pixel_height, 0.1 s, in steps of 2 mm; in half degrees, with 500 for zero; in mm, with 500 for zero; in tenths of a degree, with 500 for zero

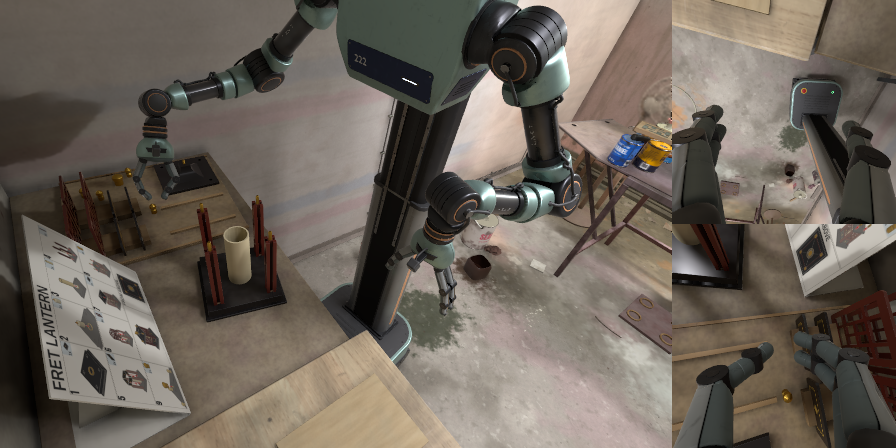R -413 674 809, 2 85 -52, -90 -21 -38, 22, tips 0 -20 145, 12 19 146, -12 19 146. L 243 614 511, 0 100 0, -71 0 70, 126, tips 0 75 145, 12 -74 147, -12 -74 147. Base. Camera 1669, 7 67 74, 99 -11 0

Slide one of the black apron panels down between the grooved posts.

R141188490520501516501t500499500i500500500m500501500 L417283528500500500500 B500500500
